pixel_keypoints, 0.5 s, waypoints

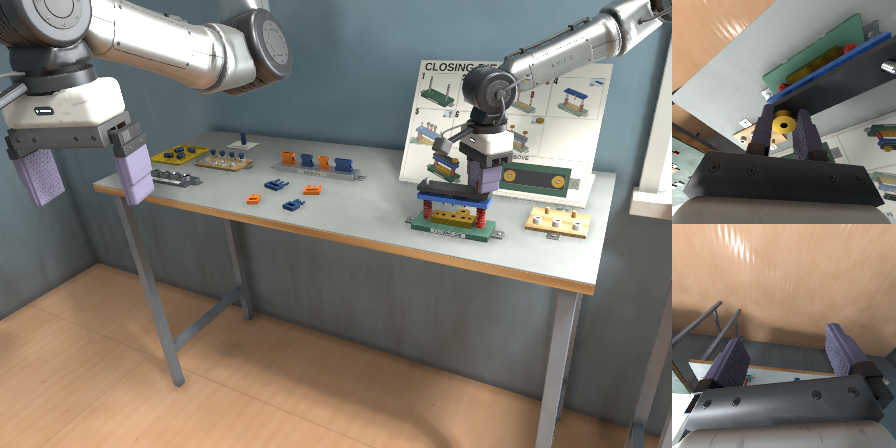R -249 -37 512, 8 88 47, -98 0 18, 94. L 276 -79 946, 8 88 47, -30 -42 85, 26. Base. Camera 1304, -8 -88 -47

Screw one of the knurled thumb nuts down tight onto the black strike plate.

R216264500 L649343501647433486642438515 B500500500
